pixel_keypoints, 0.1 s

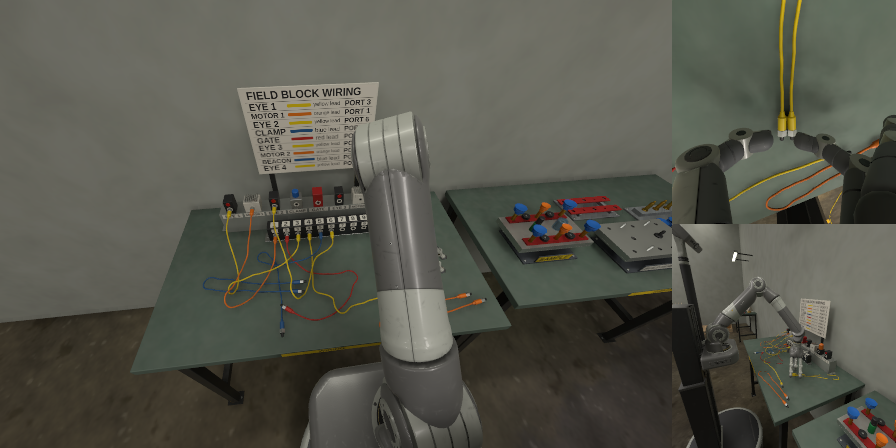R 247 121 930, 10 75 66, 93 17 -33, 24, tips 0 -25 158, 30 124 157, 0 22 160, -30 124 157. Base. Head -8 47. Camera 815, 0 -68 -73

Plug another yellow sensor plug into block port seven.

R567521522557554522573558519t500500500i500500500m500500500
